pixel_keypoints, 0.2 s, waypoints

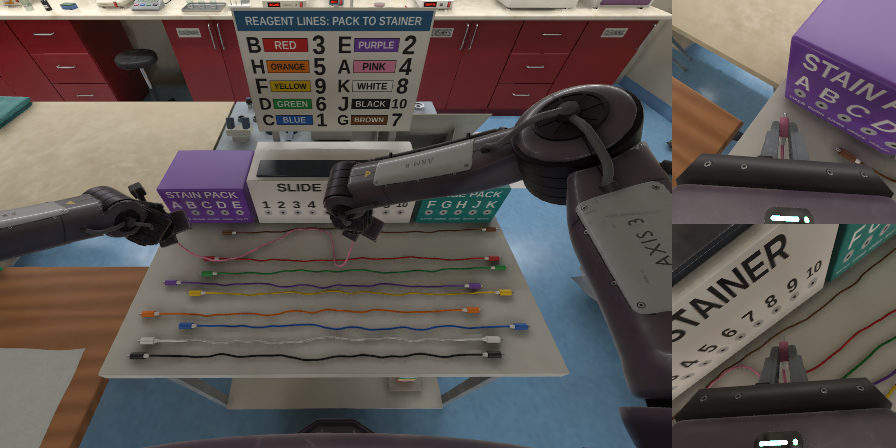R 68 6 741, 19 13 97, 85 47 -23, 12. L -431 13 756, -30 6 95, 88 -35 30, 12. Base. Head 0 50. Camera 662, 0 -64 -77

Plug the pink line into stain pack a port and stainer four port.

R501496501498501500506504508 L315505492338504494330506502 B499500500 E501500
